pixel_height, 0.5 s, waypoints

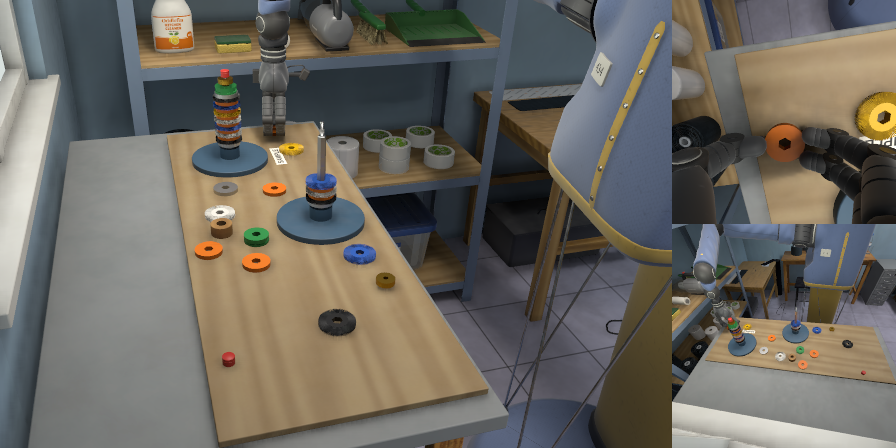R -137 650 1548, -1 100 0, 7 0 -100, 39, tips 0 -32 159, 15 30 160, -15 29 161. Base. Camera 668, 1 51 86, 100 -2 0

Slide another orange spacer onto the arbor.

R274127023500500500485t500503499i500497500m500498499 B500500500
